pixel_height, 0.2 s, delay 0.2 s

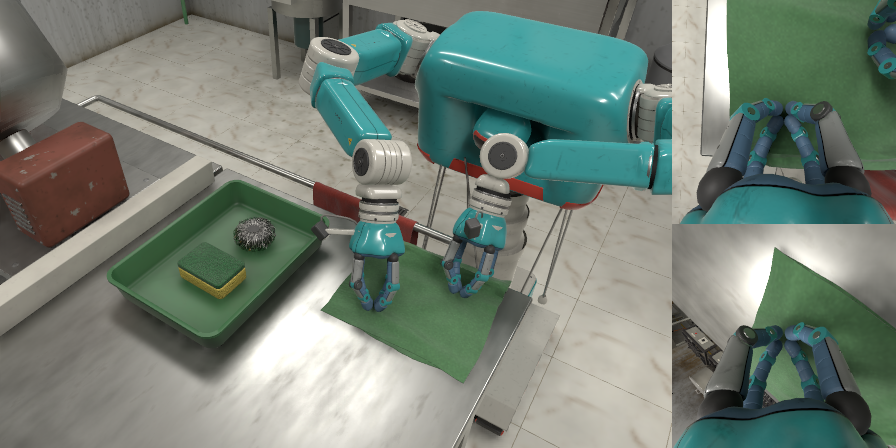R 57 656 576, -5 85 -53, 76 37 53, 8, tips 0 -12 123, 11 0 123, 0 10 123, -12 0 123. L 198 657 606, -27 84 -47, -91 -38 -18, 9, tips 0 12 123, 11 0 123, 0 -10 122, -10 0 123. Camera 672, 0 65 76, 100 0 0

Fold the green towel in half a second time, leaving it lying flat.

R371301013500502500503t500500500i501500501m500503501r500500500 L460290012500502500503t500500500i500500500m500498501r497500501
